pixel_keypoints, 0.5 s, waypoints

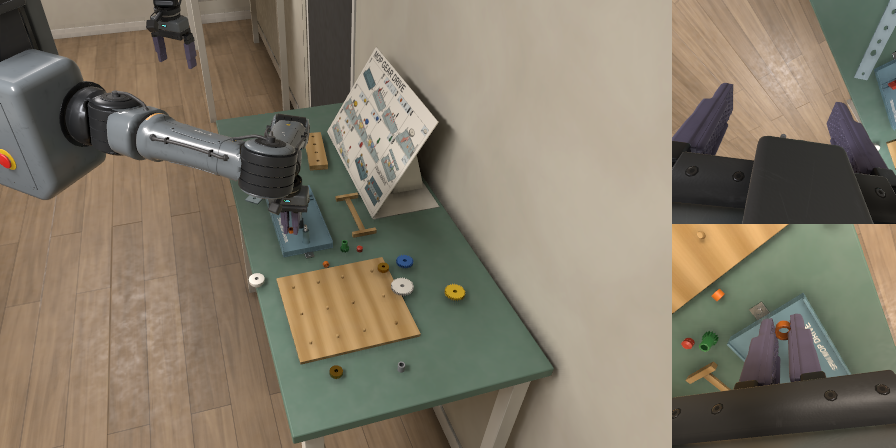R -115 9 1455, 0 76 65, -99 -7 8, 15. L -454 -469 1614, 0 76 65, 90 29 -33, 94. Base. Camera 1067, 0 -76 -65

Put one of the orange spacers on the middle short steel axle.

R455393583461445582454447577 L333192500358260500326249500 B500500500
